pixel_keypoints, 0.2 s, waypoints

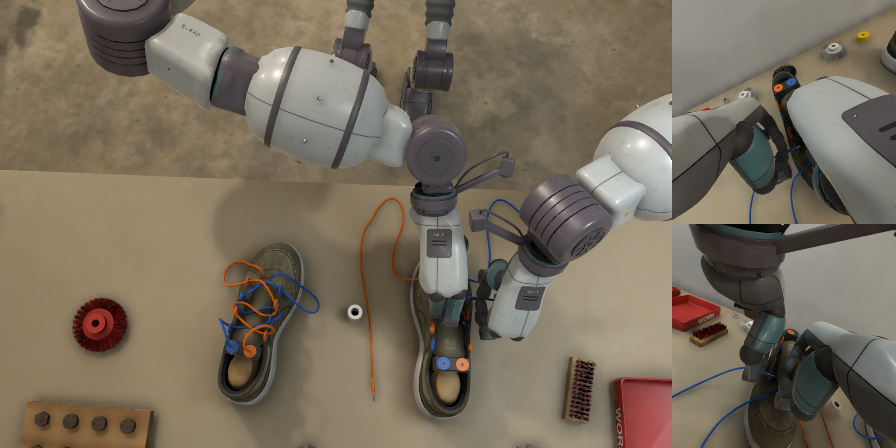R 178 112 939, 18 51 84, -14 86 -49, 3, tips 24 41 133, 27 75 135, 8 54 93. L 231 119 948, -13 5 99, 0 -100 5, 0, tips 25 -48 133, 28 -66 136, 9 -56 79. Base. Camera 1023, -1 -27 -96

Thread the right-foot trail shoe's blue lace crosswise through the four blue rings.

R614556508615601506616617508t500500500i500500500m500500500 L670621500639602500640621500t501491496i501509495m500500500 B500500500
